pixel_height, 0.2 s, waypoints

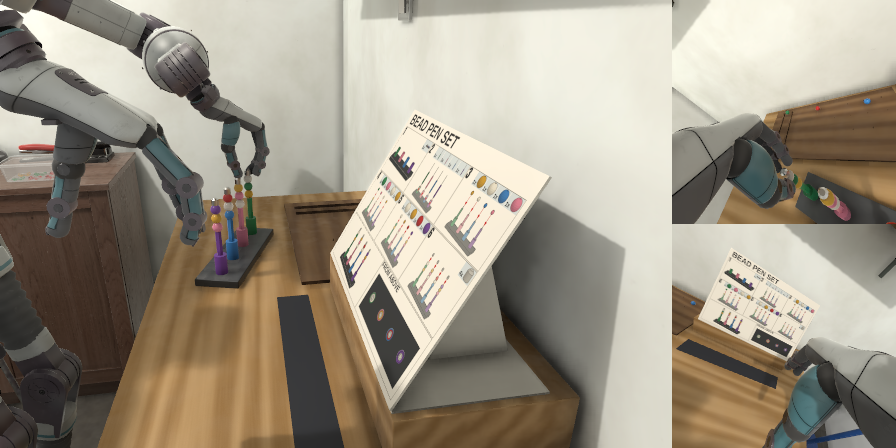R -225 193 498, 0 100 0, 100 0 -1, 119, tips 21 -14 152, 30 130 154, 6 130 155. L -209 305 1123, 0 100 -1, -74 0 -67, 21, tips 22 -37 154, 34 -79 154, 9 -79 154. Base. Camera 482, 0 37 93, 100 1 0

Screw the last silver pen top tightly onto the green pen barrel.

R124221289500500500500t500500500i500500500 L244167177501500500501t499500499m500500500 B499501500
